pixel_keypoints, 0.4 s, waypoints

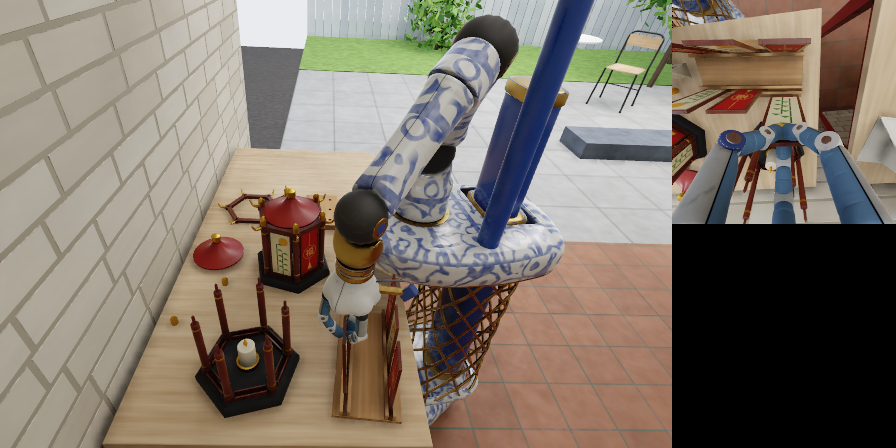R 19 189 669, -6 79 61, -57 47 -67, 3, tips 0 -10 145, 6 1 145, -11 6 147. Base. Camera 765, 4 -80 -60

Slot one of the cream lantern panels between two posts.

R466482395467567405460576410t500508496i487498494m515490491 B500500500
